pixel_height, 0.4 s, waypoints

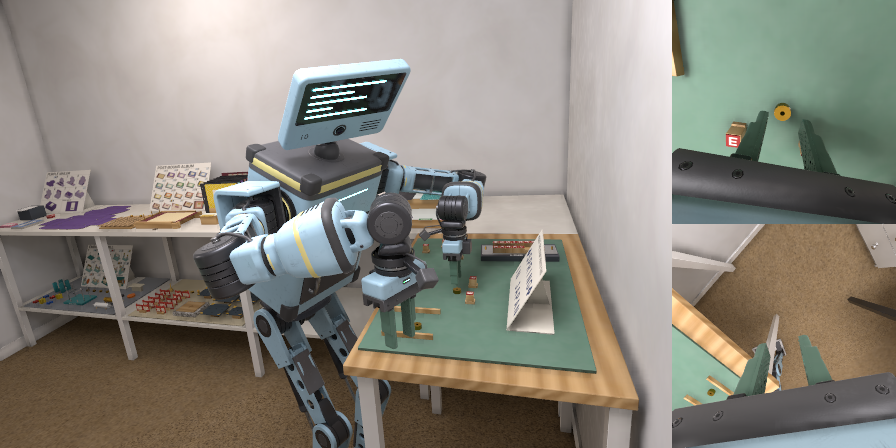R 62 419 702, 0 100 0, -74 1 -67, 36. L 286 574 1248, 0 100 0, 41 0 91, 38. Base. Camera 633, -3 29 96, 99 11 0

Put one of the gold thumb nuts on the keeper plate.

R399334214 L456288021500500500500 B500500500
